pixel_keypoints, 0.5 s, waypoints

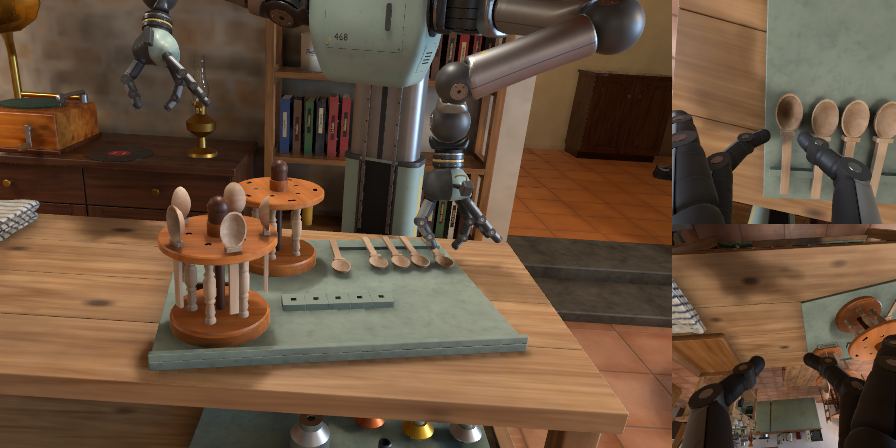R -372 -248 1082, -3 100 -9, 100 3 2, 44, tips 0 -32 144, 23 103 129, 0 30 147, -23 103 129. L 215 35 1058, -1 98 19, -99 2 -14, 30, tips 0 25 145, 23 -100 131, 0 -23 146, -23 -101 131. Base. Camera 451, 6 -93 -35

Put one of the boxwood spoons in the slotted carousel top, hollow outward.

R321232500300316500334318500t500499500i500500500m500500500r500500500 L607450510590539507618538509t500500500i500497497m500500501r500498498 B500500500
